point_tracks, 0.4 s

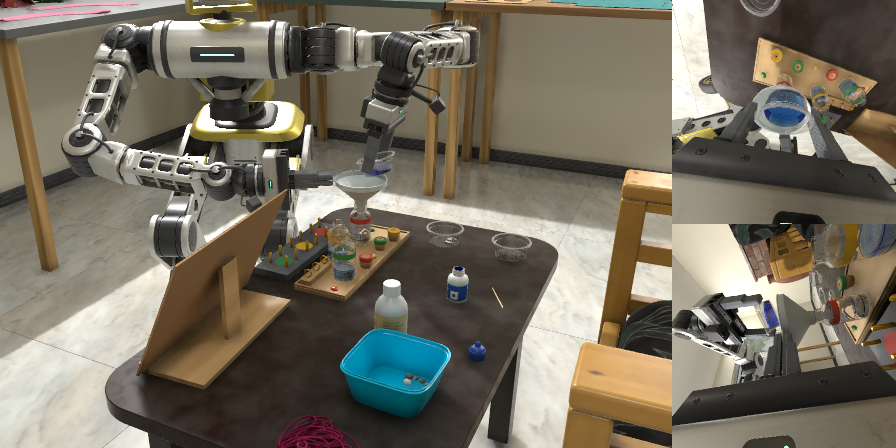R -18 -87 1338, 100 -2 -5, 4 91 41, 0. L 74 -120 1307, -20 87 46, -38 36 -85, 72. Base. Camera 586, -1 -92 -39
0: (264.2, 179.3, 1.344)
1: (325.7, 172.9, 1.334)
2: (326.2, 182.8, 1.342)
10: (389.4, 99.1, 1.252)
11: (366.0, 166.5, 1.268)
12: (382.1, 152.5, 1.346)
base: (0.000, 0.000, 0.000)

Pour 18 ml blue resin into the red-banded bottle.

0: (264.2, 179.1, 1.343)
1: (325.7, 172.7, 1.334)
2: (326.1, 182.6, 1.342)
10: (389.6, 99.4, 1.252)
11: (366.6, 166.4, 1.270)
12: (381.9, 153.1, 1.345)
base: (0.000, 0.000, 0.001)
